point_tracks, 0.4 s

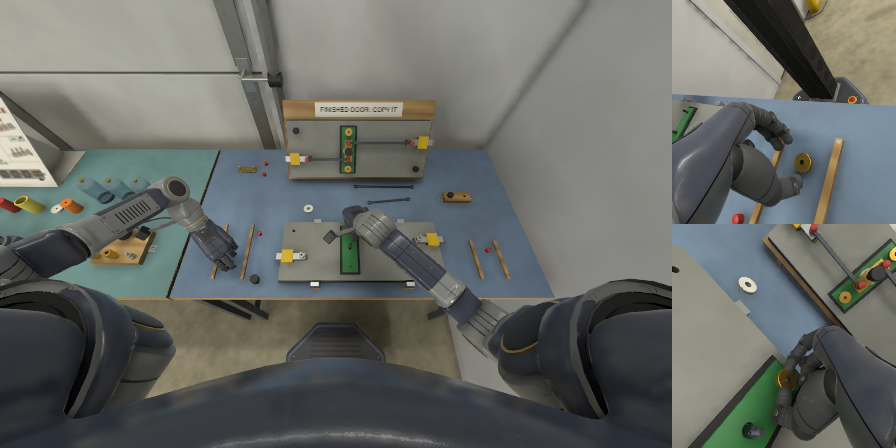R 45 22 738, 0 49 87, -27 -84 47, 8, tips 14 31 106, 18 63 107, 7 45 63, -10 42 56, -22 42 51. L -334 106 684, 0 50 87, -70 -62 35, 37, tips 15 -21 124, 24 -73 125, 7 -73 125, -10 -40 66, -21 -39 60. Base. Head 0 60. Camera 692, 0 -50 -87
0: (351.2, 209.7, 0.634)
1: (350.1, 233.5, 0.731)
2: (347.5, 226.2, 0.745)
3: (0.014, 0.031, 0.106)
4: (0.018, 0.063, 0.107)
5: (0.007, 0.045, 0.063)
6: (-0.010, 0.042, 0.056)
7: (-0.022, 0.042, 0.051)
10: (203.6, 241.4, 0.580)
11: (218.5, 252.1, 0.694)
12: (228.7, 265.0, 0.674)
13: (0.015, -0.021, 0.124)
14: (0.024, -0.073, 0.125)
15: (0.007, -0.073, 0.125)
16: (-0.010, -0.040, 0.066)
17: (-0.021, -0.039, 0.060)
base: (0.000, 0.000, 0.000)
head: (0.001, 1.049)

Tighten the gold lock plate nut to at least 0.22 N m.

0: (351.4, 209.5, 0.633)
1: (349.3, 232.4, 0.733)
2: (348.9, 227.0, 0.743)
3: (0.022, 0.053, 0.093)
4: (0.023, 0.040, 0.093)
5: (0.007, 0.044, 0.063)
6: (-0.011, 0.043, 0.056)
7: (-0.022, 0.042, 0.050)
10: (203.9, 241.4, 0.580)
11: (218.7, 252.1, 0.694)
12: (228.9, 264.9, 0.674)
15: (0.007, -0.073, 0.126)
17: (-0.021, -0.039, 0.059)
head: (0.002, 1.047)
